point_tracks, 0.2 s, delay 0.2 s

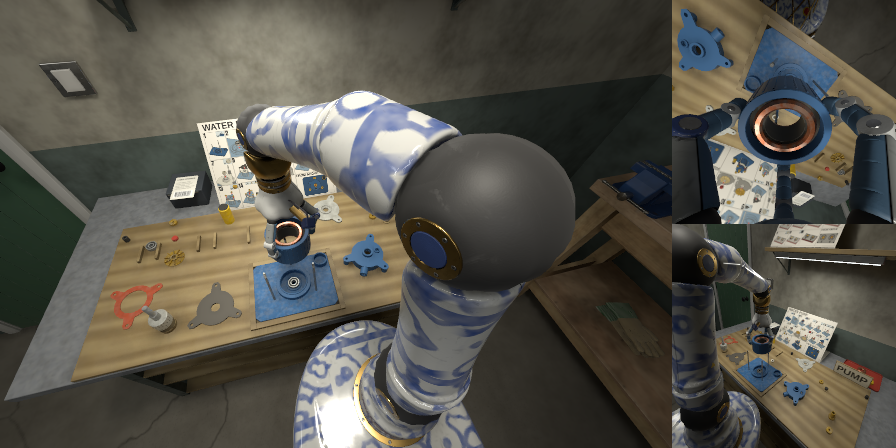R -109 21 588, 0 63 78, -97 18 -15, 89, tips 0 -53 146, 47 27 147, -43 25 146. Base. Camera 704, 0 -64 -77
0: (276.8, 193.6, 0.495)
1: (310.1, 228.0, 0.596)
2: (261.1, 236.9, 0.580)
3: (0.000, -0.053, 0.146)
4: (0.047, 0.027, 0.147)
5: (-0.043, 0.025, 0.146)
base: (0.000, 0.000, 0.000)

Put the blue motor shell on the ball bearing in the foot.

0: (278.9, 225.5, 0.553)
1: (305.7, 252.7, 0.653)
2: (267.1, 260.2, 0.639)
3: (0.000, -0.019, 0.139)
4: (0.005, 0.001, 0.132)
5: (-0.002, 0.001, 0.130)
